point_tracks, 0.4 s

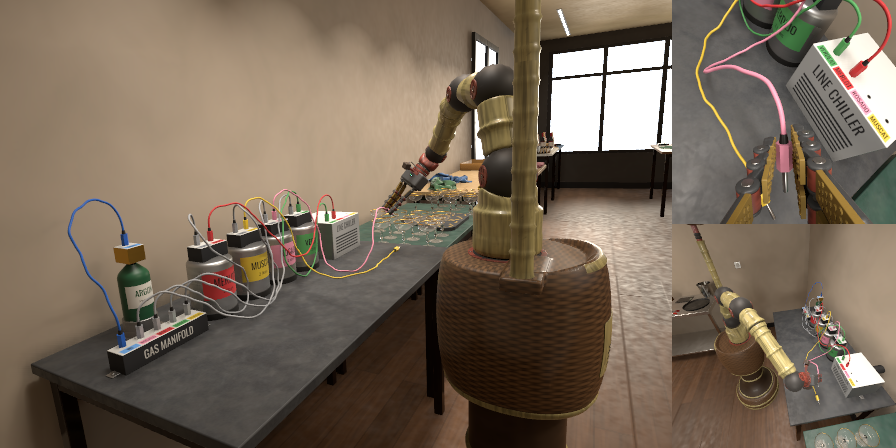R 214 -63 1745, -63 77 13, -48 -51 71, 16. Base. Camera 1265, -6 -98 -21
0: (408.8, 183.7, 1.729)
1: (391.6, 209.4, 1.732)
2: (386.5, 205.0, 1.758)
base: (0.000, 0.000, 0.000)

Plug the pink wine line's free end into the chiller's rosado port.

0: (398.2, 176.0, 1.734)
1: (371.5, 191.2, 1.754)
2: (371.0, 188.9, 1.771)
